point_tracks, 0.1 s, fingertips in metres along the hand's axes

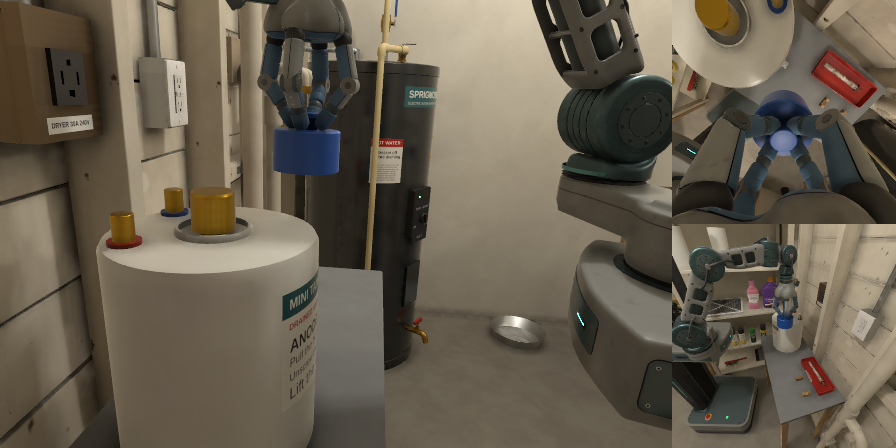R -39 -142 590, -4 96 29, 28 -27 92, 21, tips 0 -20 156, 19 0 156, 0 20 156, -21 0 156. Camera 399, 4 -96 -29
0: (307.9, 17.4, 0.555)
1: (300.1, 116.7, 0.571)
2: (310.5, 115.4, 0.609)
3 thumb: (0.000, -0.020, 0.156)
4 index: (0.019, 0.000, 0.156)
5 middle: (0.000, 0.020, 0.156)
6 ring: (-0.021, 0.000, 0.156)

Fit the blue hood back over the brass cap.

0: (280.5, 1.3, 0.506)
1: (276.8, 110.4, 0.528)
2: (283.4, 109.6, 0.553)
3 thumb: (0.000, 0.018, 0.126)
4 index: (-0.033, 0.000, 0.102)
5 middle: (0.000, -0.032, 0.104)
6 ring: (0.032, 0.000, 0.104)
